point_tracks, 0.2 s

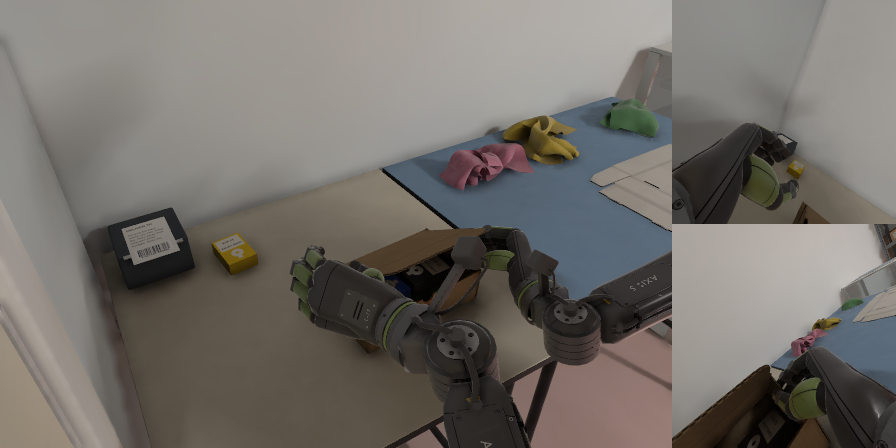R 205 34 828, -74 -11 66, 55 -67 50, 0, tips 19 42 123, 21 57 125, 4 53 124, -12 56 121, -27 54 110. L 1 49 656, -11 -21 97, 95 26 17, 34, tips 15 -22 124, 21 -72 125, 4 -72 125, -12 -72 122, -28 -74 110. Base. Camera 616, -3 -81 -59
0: (538.2, 255.5, 0.748)
1: (460.5, 248.3, 0.823)
2: (465.8, 239.7, 0.833)
3: (0.019, 0.042, 0.123)
4: (0.021, 0.057, 0.125)
5: (0.004, 0.053, 0.124)
6: (-0.012, 0.056, 0.121)
7: (-0.027, 0.054, 0.110)
10: (349.4, 294.3, 0.539)
11: (356.4, 266.9, 0.661)
12: (315.5, 256.1, 0.651)
13: (0.015, -0.022, 0.124)
14: (0.021, -0.072, 0.125)
15: (0.004, -0.072, 0.125)
16: (-0.012, -0.072, 0.122)
17: (-0.028, -0.074, 0.110)
base: (0.000, 0.000, 0.000)

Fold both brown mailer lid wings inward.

0: (538.2, 255.7, 0.749)
1: (460.3, 248.9, 0.823)
2: (465.6, 240.2, 0.833)
3: (0.019, 0.060, 0.115)
4: (0.021, 0.046, 0.121)
5: (0.004, 0.052, 0.124)
6: (-0.012, 0.055, 0.121)
7: (-0.028, 0.054, 0.110)
10: (348.2, 255.1, 0.536)
11: (362.8, 243.1, 0.658)
12: (313.6, 226.9, 0.650)
13: (0.015, -0.016, 0.124)
14: (0.021, -0.077, 0.125)
15: (0.004, -0.077, 0.125)
16: (-0.012, -0.078, 0.122)
17: (-0.027, -0.080, 0.110)
